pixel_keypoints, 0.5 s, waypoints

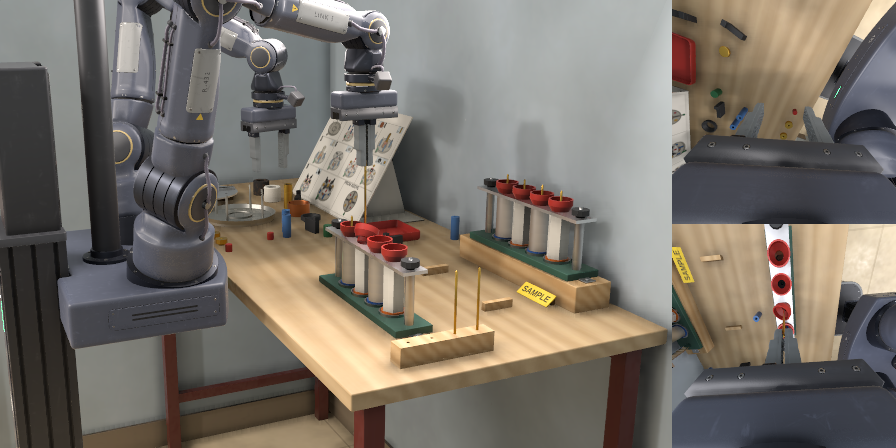R 51 -116 1519, 1 97 24, -91 11 -40, 2. L -139 -126 1787, 0 97 26, -77 17 -62, 57. Base. Camera 549, 0 -97 -26

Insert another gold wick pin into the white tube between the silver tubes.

R528358511532456510524456512 L432324500
